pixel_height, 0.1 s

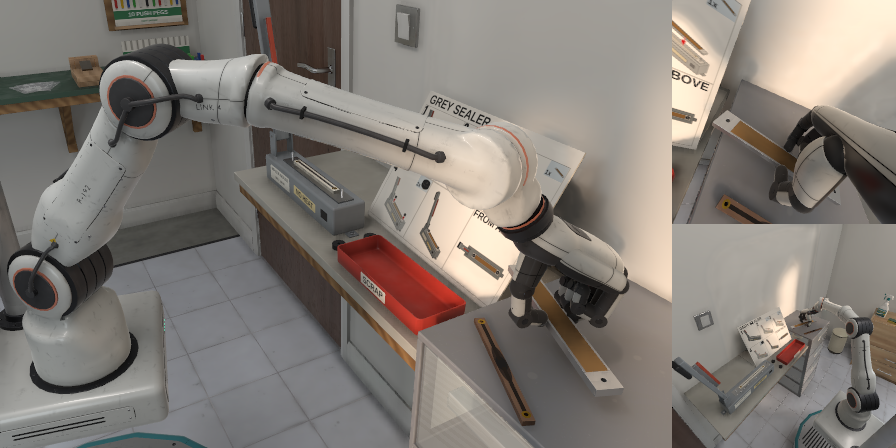R 303 499 641, 1 100 1, 99 -1 12, 15, tips 24 42 154, 24 92 156, 9 64 89, -14 61 79, -31 60 72. Base. Camera 592, 0 47 88, 100 0 0

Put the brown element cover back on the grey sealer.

R531302108500500501485t501508498i501492497m500500500r500500500l501500500 B500500500
